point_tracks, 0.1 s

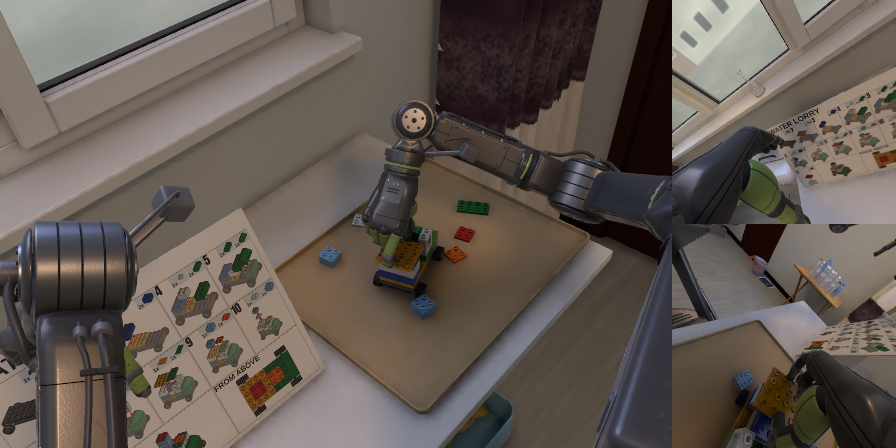R 108 48 1017, 9 74 66, -44 63 -64, 30, tips 16 16 108, 16 78 109, 7 45 63, -10 43 56, -22 42 51. L -232 133 584, 10 73 67, 84 30 -45, 96, tips 15 12 123, 21 -106 124, 4 -106 125, -13 -107 122, -28 -104 102. Base. Camera 835, -9 -73 -67
0: (396.6, 197.0, 0.938)
1: (403.9, 242.0, 1.033)
2: (392.9, 261.4, 1.001)
3: (0.016, 0.016, 0.108)
4: (0.016, 0.078, 0.109)
5: (0.007, 0.045, 0.063)
6: (-0.010, 0.043, 0.056)
7: (-0.022, 0.042, 0.051)
10: (45.0, 276.5, 0.503)
11: (138.2, 384.5, 0.558)
12: (59.3, 336.1, 0.610)
13: (0.015, 0.012, 0.123)
14: (0.021, -0.106, 0.124)
15: (0.004, -0.106, 0.125)
16: (-0.013, -0.107, 0.122)
17: (-0.028, -0.104, 0.102)
base: (0.000, 0.000, 0.000)

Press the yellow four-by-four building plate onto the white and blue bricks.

0: (396.9, 196.9, 0.950)
1: (402.5, 243.8, 1.042)
2: (395.0, 257.1, 1.020)
3: (0.016, 0.025, 0.107)
4: (0.017, 0.069, 0.106)
5: (0.007, 0.045, 0.062)
6: (-0.010, 0.044, 0.055)
10: (44.8, 276.3, 0.503)
11: (138.0, 384.4, 0.557)
12: (59.1, 335.9, 0.610)
